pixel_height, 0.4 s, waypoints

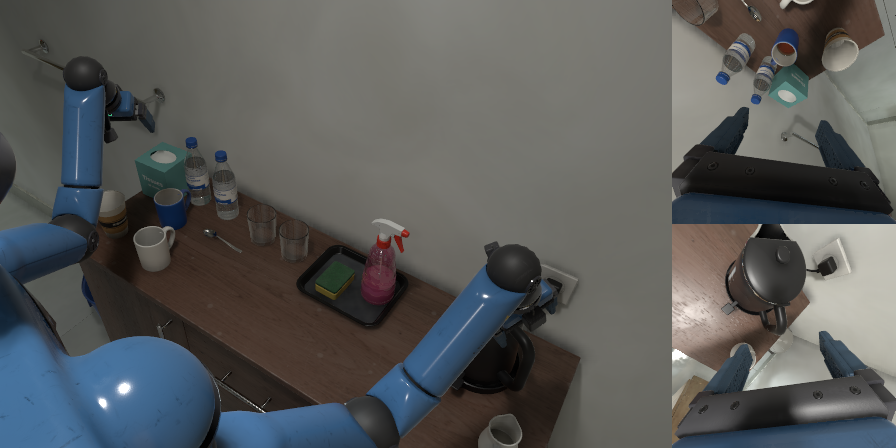R 363 762 604, 38 88 28, 81 -46 37, 94. L -462 694 1103, 4 84 55, -100 6 -2, 94. Camera 1059, 2 67 75, 100 -4 0

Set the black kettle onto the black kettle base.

done
